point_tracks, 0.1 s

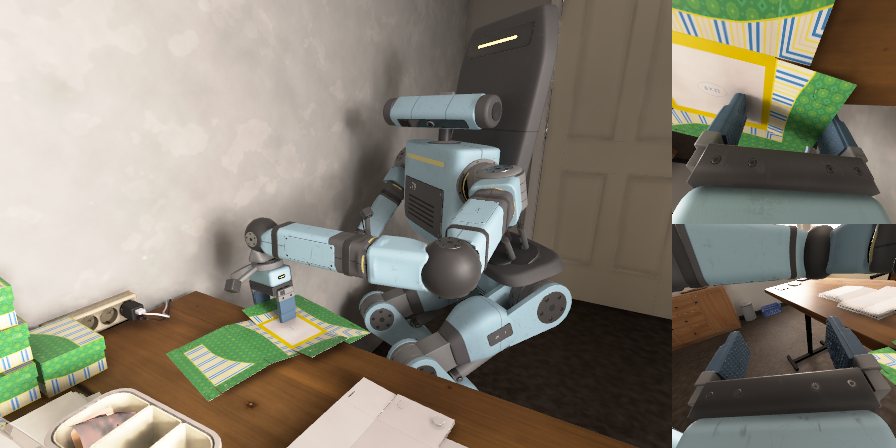R 147 76 925, 52 10 -85, -85 15 -50, 94. L -137 192 901, 12 97 20, -68 -6 73, 85. Camera 438, -1 -96 -27
0: (368.0, 248.3, 1.027)
1: (417.3, 251.5, 0.953)
2: (379.1, 261.0, 0.896)
10: (265.6, 257.7, 0.878)
11: (261.2, 303.9, 0.940)
12: (287.7, 314.3, 0.863)

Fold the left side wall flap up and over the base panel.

0: (368.0, 248.4, 1.026)
1: (417.3, 251.7, 0.953)
2: (379.0, 261.2, 0.895)
10: (271.2, 258.7, 0.859)
11: (262.3, 300.1, 0.932)
12: (288.8, 316.9, 0.861)
